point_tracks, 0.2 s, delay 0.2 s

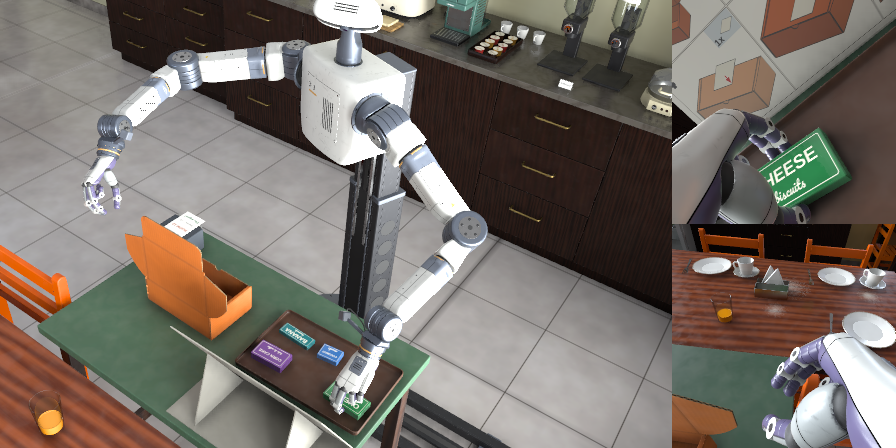R -613 -45 1905, 30 93 23, -73 38 -57, 26, tips 15 26 125, 24 67 125, 6 67 125, -10 40 66, -21 39 60. L 26 435 1760, -7 79 61, 60 -46 66, 50, tips 15 -14 124, 24 -79 125, 6 -79 125, -10 -40 62, -21 -39 56. Base. Camera 1445, 7 -78 -62
0: (91.0, 164.3, 1.877)
1: (115.6, 203.2, 1.918)
2: (100.2, 209.5, 1.892)
3: (0.015, 0.026, 0.125)
4: (0.024, 0.067, 0.125)
5: (0.006, 0.067, 0.125)
6: (-0.010, 0.040, 0.066)
7: (-0.021, 0.039, 0.060)
10: (349.4, 365.4, 1.687)
11: (353.7, 388.7, 1.783)
12: (337.2, 406.1, 1.737)
13: (0.015, -0.014, 0.124)
14: (0.024, -0.079, 0.125)
15: (0.006, -0.079, 0.125)
16: (-0.010, -0.040, 0.062)
17: (-0.021, -0.039, 0.056)
base: (0.000, 0.000, 0.000)

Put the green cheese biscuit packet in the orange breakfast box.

0: (91.0, 164.4, 1.877)
1: (115.6, 203.3, 1.918)
2: (100.1, 209.5, 1.891)
4: (0.024, 0.067, 0.126)
7: (-0.021, 0.040, 0.060)
10: (345.4, 343.7, 1.660)
11: (348.1, 370.3, 1.752)
12: (334.9, 383.8, 1.716)
13: (0.016, -0.028, 0.122)
14: (0.023, -0.071, 0.125)
15: (0.006, -0.070, 0.124)
16: (-0.010, -0.040, 0.058)
17: (-0.021, -0.040, 0.053)
